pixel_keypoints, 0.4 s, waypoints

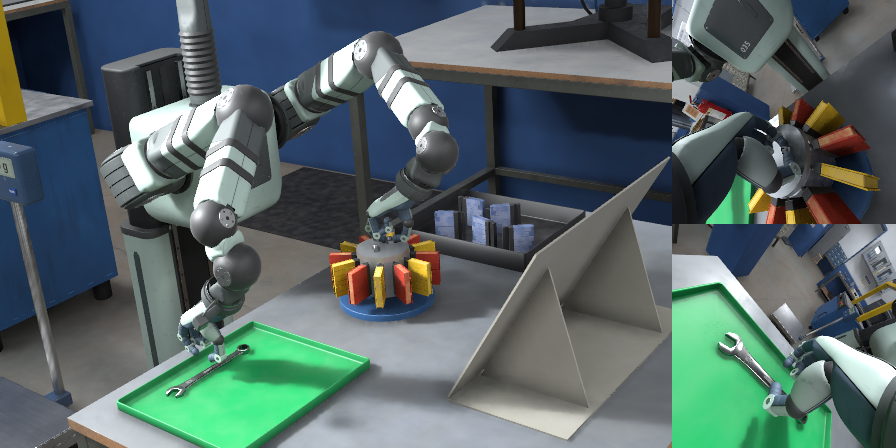R -207 214 1561, 11 92 37, -76 -16 63, 15, tips 14 20 91, 14 59 91, 6 37 62, -8 34 55. L 95 36 1734, 9 92 37, 95 4 -32, 3, tips 15 -29 89, 15 -51 92, 6 -38 52, -8 -36 47. Base. Camera 784, -9 -92 -37

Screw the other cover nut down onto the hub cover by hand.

R359618504378723505365716503t500500500i500500500m500500500r500500499 L549430499561526499546525500t501502499i500499500m500501501r500500500 B500500500
